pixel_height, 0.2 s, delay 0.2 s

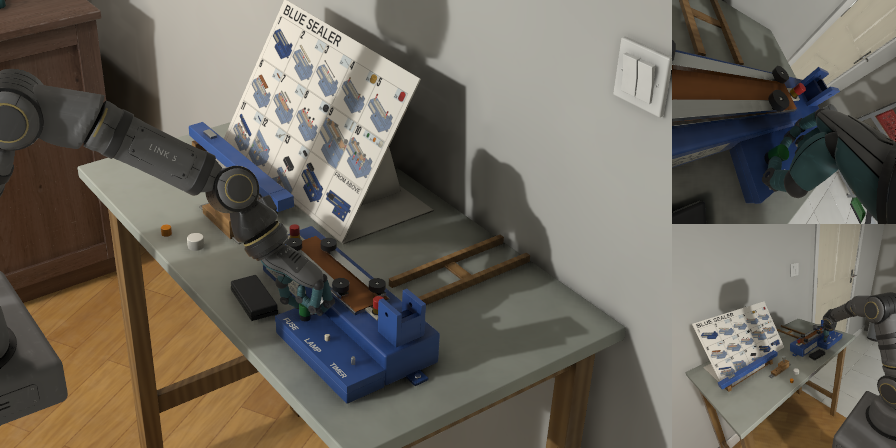R -48 973 1282, 0 100 0, 89 0 -45, 8, tips 17 24 91, 16 51 93, 6 38 53. Base. Camera 1018, 0 54 84, 100 0 0

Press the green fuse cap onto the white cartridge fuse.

R304305058500500500509t498494499i499508499m500499505
